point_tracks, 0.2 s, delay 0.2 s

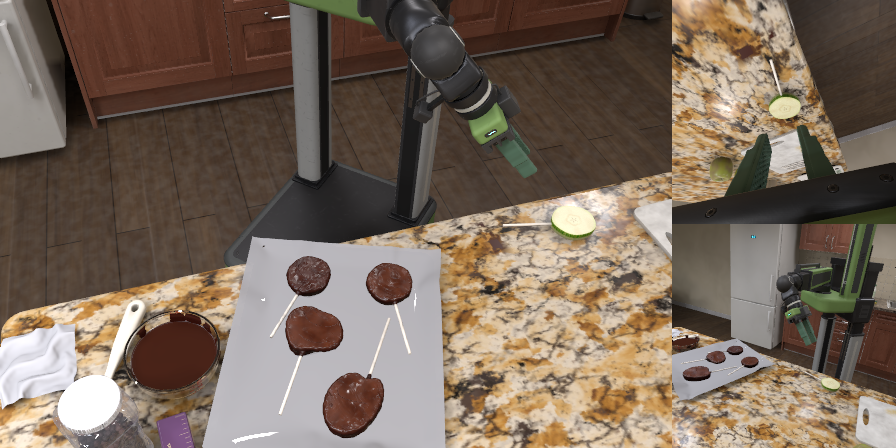R 299 -103 1070, 62 52 58, -4 -72 69, 33. Camera 867, 0 -69 -73
0: (485.3, 112.5, 1.000)
1: (526.4, 169.8, 1.051)
2: (518.5, 148.0, 1.088)

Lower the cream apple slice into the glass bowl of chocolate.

0: (480.1, 137.4, 1.034)
1: (520.2, 191.6, 1.086)
2: (512.8, 169.8, 1.123)
